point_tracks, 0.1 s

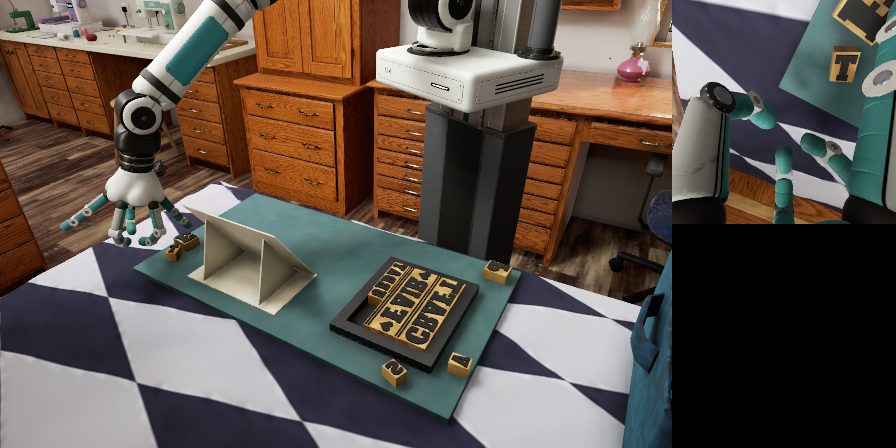R -397 31 908, -21 90 39, 47 44 -77, 33, tips 0 -24 133, 111 -36 130, 15 20 133, -14 20 133, -113 -37 129. Base. Camera 567, -4 -86 -52
0: (134.8, 181.4, 0.862)
1: (130.5, 232.6, 0.928)
2: (134.1, 245.1, 0.888)
3: (0.000, -0.024, 0.133)
4: (0.111, -0.036, 0.130)
5: (0.015, 0.020, 0.133)
6: (-0.014, 0.020, 0.133)
7: (-0.113, -0.037, 0.129)
base: (0.000, 0.000, 0.000)

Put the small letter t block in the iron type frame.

0: (144.7, 180.2, 0.874)
1: (143.8, 231.2, 0.943)
2: (158.5, 240.7, 0.914)
4: (0.113, -0.037, 0.128)
5: (0.014, 0.020, 0.133)
